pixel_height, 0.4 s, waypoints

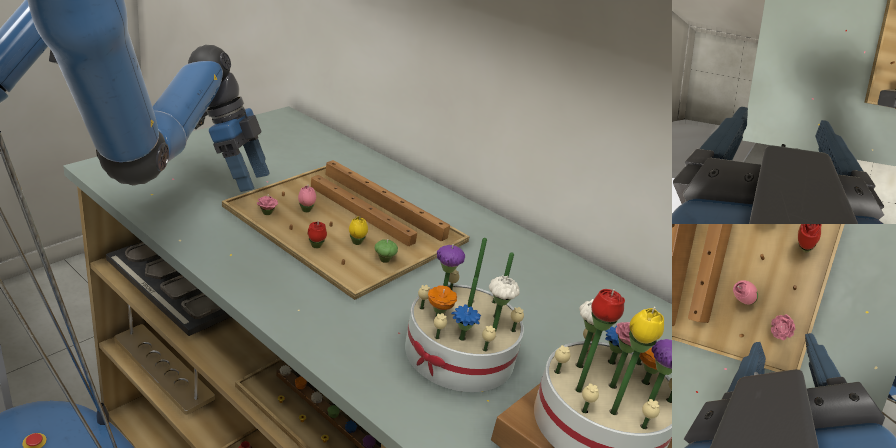R -103 660 1244, 40 91 -15, -36 0 -93, 56. L -376 545 1374, 27 91 31, 69 4 -72, 94. Base. Camera 739, 4 52 86, 100 -8 0

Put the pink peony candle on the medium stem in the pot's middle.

R266201032500500500500 L121084194 B500500500
